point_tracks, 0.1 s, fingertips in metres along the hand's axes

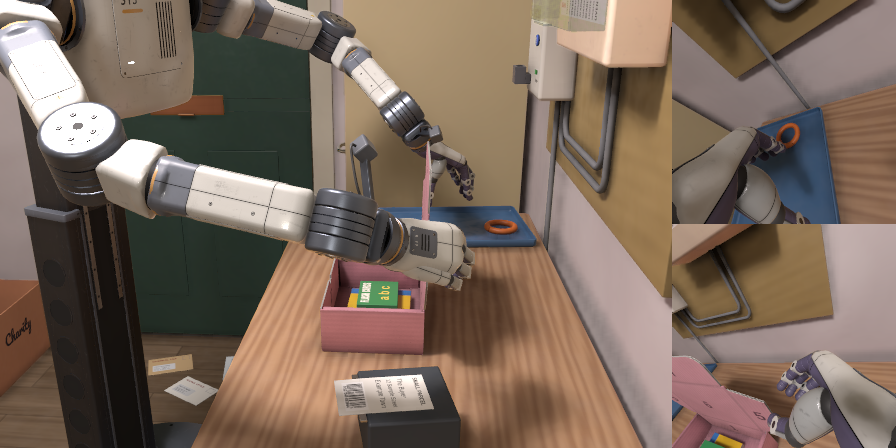R 128 41 935, 9 26 96, 99 3 -10, 30, tips 15 25 124, 21 69 125, 4 70 125, -13 70 121, -27 72 109. L 247 -58 1502, 5 94 35, -91 18 -36, 88, tips 15 5 124, 21 -96 127, 4 -99 125, -13 -99 121, -27 -98 105. Base. Camera 1331, -2 -94 -34
0: (433.4, 231.2, 0.820)
1: (410.8, 252.7, 0.938)
2: (447.8, 253.8, 0.933)
3 thumb: (0.015, 0.025, 0.124)
4 index: (0.021, 0.069, 0.125)
5 middle: (0.004, 0.070, 0.125)
6 ring: (-0.013, 0.070, 0.121)
7 little: (-0.027, 0.072, 0.109)
10: (448.3, 142.8, 1.461)
11: (426.7, 200.7, 1.483)
12: (468.8, 192.3, 1.522)
13 thumb: (0.015, 0.005, 0.124)
14 index: (0.021, -0.096, 0.127)
15 middle: (0.004, -0.099, 0.125)
16 ring: (-0.013, -0.099, 0.121)
17 little: (-0.027, -0.098, 0.105)
base: (0.000, 0.000, 0.000)

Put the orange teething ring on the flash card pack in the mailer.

0: (433.5, 231.3, 0.820)
1: (410.8, 252.7, 0.938)
2: (447.9, 253.8, 0.933)
4 index: (0.021, 0.070, 0.125)
5 middle: (0.004, 0.069, 0.125)
6 ring: (-0.013, 0.071, 0.122)
10: (462.7, 143.4, 1.475)
11: (443.5, 201.9, 1.489)
12: (479.4, 191.2, 1.545)
14 index: (0.021, -0.101, 0.125)
16 ring: (-0.013, -0.100, 0.122)
17 little: (-0.028, -0.100, 0.105)
